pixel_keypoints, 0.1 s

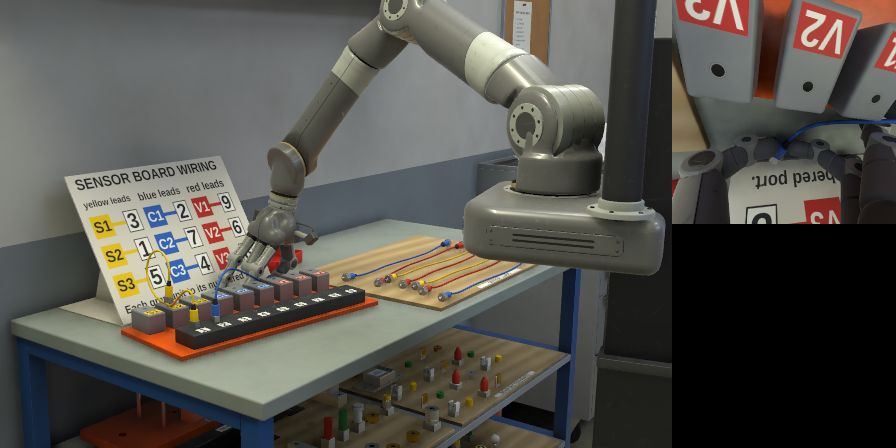R -153 132 1846, -23 95 22, -60 4 -80, 10, tips 0 -19 157, 30 104 172, 0 15 159, -30 100 174. Base. Camera 506, 1 -98 -20

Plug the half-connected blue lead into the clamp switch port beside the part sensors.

R440512500431591499424592502t500501500i500503497m500499500r500507496 B500500500
